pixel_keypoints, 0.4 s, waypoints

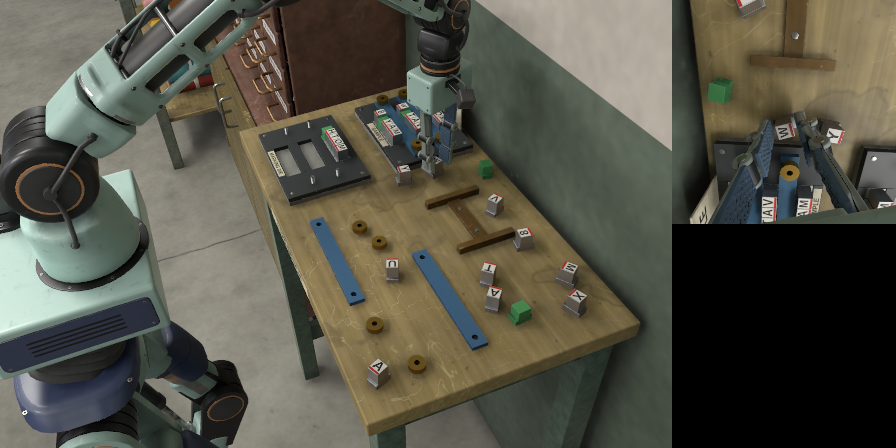R 183 -121 1166, 8 73 68, -78 47 -41, 30. Base. Camera 1622, -9 -73 -68

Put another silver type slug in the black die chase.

R601317502609393502590410502 B500500500
